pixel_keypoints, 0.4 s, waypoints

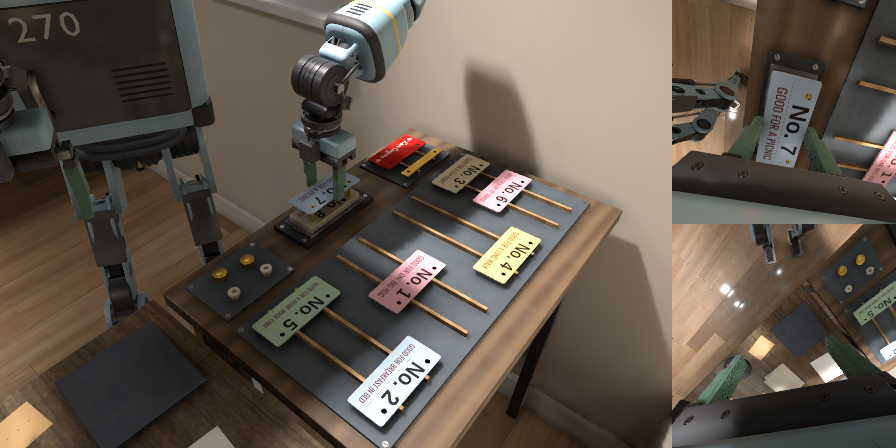R -352 -7 596, 2 77 64, 95 -22 24, 110. L -20 -70 959, 2 76 64, 75 41 -52, 57. Base. Camera 627, -2 -77 -64

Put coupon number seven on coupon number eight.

L485365507503459508474438505 B500500500
